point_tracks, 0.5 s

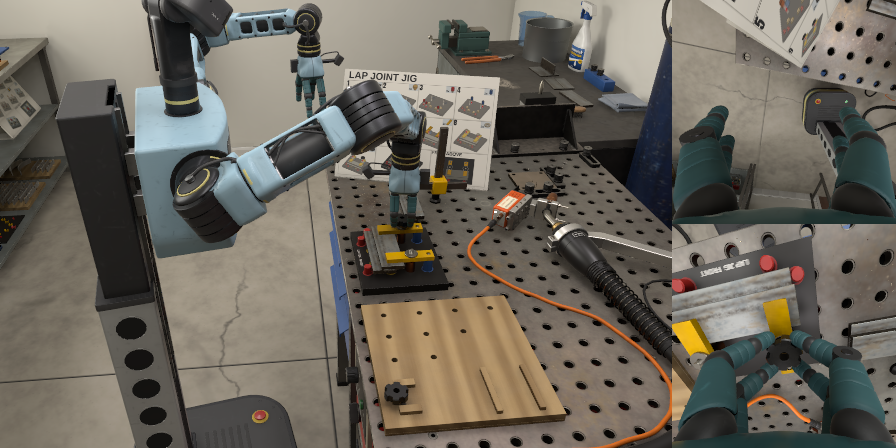R 148 -12 1338, 1 85 53, 11 -52 84, 14, tips 18 -17 130, 19 14 130, -19 17 130, -19 -13 130. L -67 -320 1598, 1 85 53, 27 50 -82, 112, tips 19 66 131, 19 -66 131, -19 -66 131, -19 66 131. Base. Camera 777, -1 -85 -53
0: (404.1, 169.4, 1.274)
1: (401.1, 221.5, 1.323)
2: (401.3, 213.6, 1.352)
3: (0.018, -0.017, 0.130)
4: (0.019, 0.014, 0.130)
5: (-0.019, 0.017, 0.130)
6: (-0.019, -0.013, 0.130)
10: (308.3, 58.7, 1.535)
11: (315.8, 112.0, 1.544)
12: (304.2, 95.3, 1.652)
13: (0.019, 0.066, 0.131)
14: (0.019, -0.066, 0.131)
15: (-0.019, -0.066, 0.131)
16: (-0.019, 0.066, 0.131)
base: (0.000, 0.000, 0.000)

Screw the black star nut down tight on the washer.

0: (404.4, 168.5, 1.273)
1: (400.6, 223.7, 1.311)
2: (402.3, 209.9, 1.362)
3: (0.018, -0.027, 0.130)
4: (0.019, 0.030, 0.130)
5: (-0.019, 0.027, 0.131)
6: (-0.019, -0.030, 0.130)
10: (308.1, 58.7, 1.534)
11: (315.7, 112.0, 1.543)
12: (304.0, 95.2, 1.651)
